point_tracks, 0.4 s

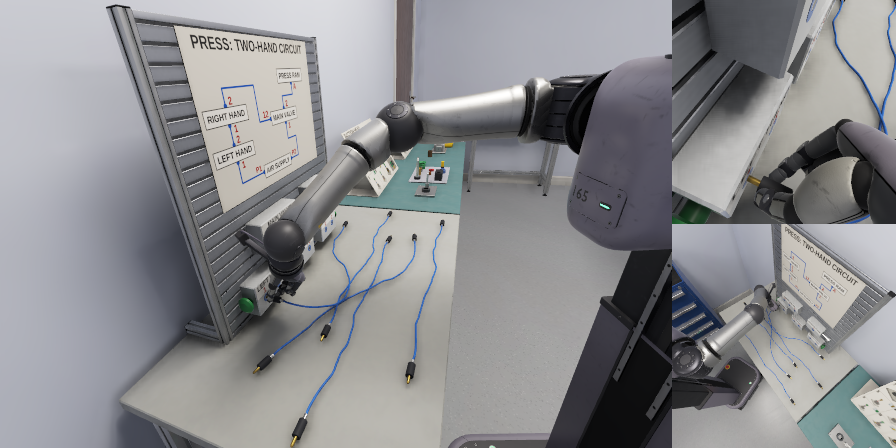R -133 157 656, -47 82 33, 47 -8 88, 2, tips 14 30 104, 13 50 105, 5 38 53, -8 36 47. Base. Camera 479, -8 -89 -44
0: (297.6, 251.9, 0.616)
1: (270.3, 297.1, 0.647)
2: (276.8, 294.1, 0.665)
3: (0.014, 0.030, 0.104)
4: (0.013, 0.050, 0.105)
5: (0.005, 0.038, 0.053)
6: (-0.008, 0.036, 0.047)
base: (0.000, 0.000, 0.000)

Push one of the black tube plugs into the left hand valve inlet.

0: (292.7, 251.1, 0.620)
1: (266.1, 295.9, 0.651)
2: (272.2, 293.3, 0.668)
3: (0.016, 0.045, 0.098)
4: (0.016, 0.035, 0.099)
6: (-0.008, 0.036, 0.046)
